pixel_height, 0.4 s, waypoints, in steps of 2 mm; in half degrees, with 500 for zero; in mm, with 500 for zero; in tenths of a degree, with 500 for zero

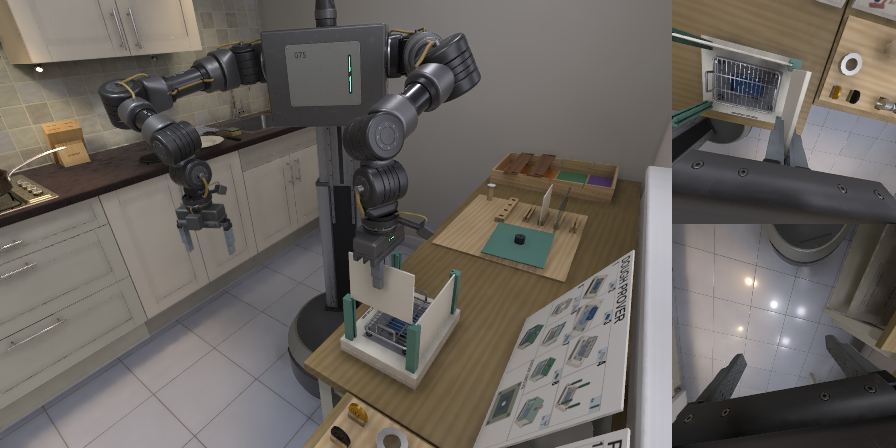R -360 477 800, 0 100 0, 98 0 -18, 110. L 62 437 573, 0 100 1, -61 1 -79, 3. Base. Camera 1413, -3 47 88, 100 6 0

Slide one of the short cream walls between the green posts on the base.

R209247468 L379303458500500500497 B500500500
